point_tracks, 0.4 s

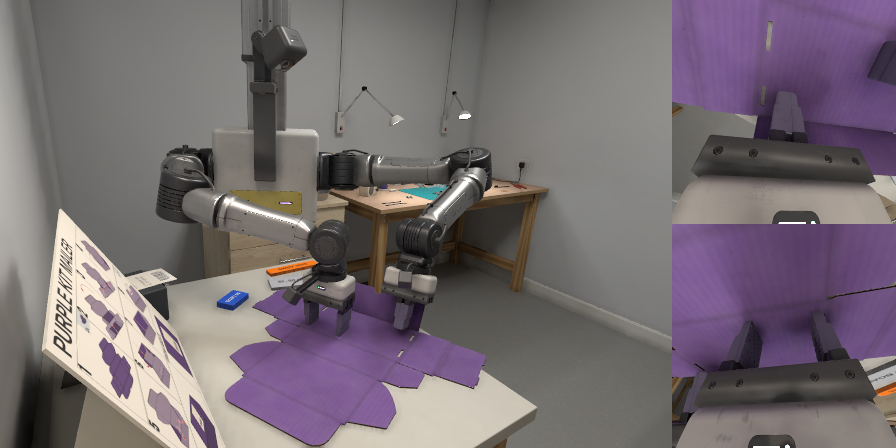R -18 199 803, -4 96 29, -86 -18 47, 62. L 132 197 792, -20 98 0, -86 -18 47, 0. Base. Camera 437, 4 -96 -29
0: (328.4, 266.3, 0.768)
1: (343.6, 326.8, 0.783)
2: (309.3, 314.8, 0.822)
10: (412.9, 262.5, 0.792)
11: (396.1, 319.4, 0.797)
12: (405.5, 322.3, 0.787)
base: (0.000, 0.000, 0.000)

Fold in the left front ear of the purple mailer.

0: (328.5, 271.4, 0.771)
1: (343.8, 331.6, 0.786)
2: (309.6, 319.5, 0.825)
10: (440.7, 274.6, 0.714)
11: (424.4, 335.2, 0.734)
12: (434.9, 338.7, 0.725)
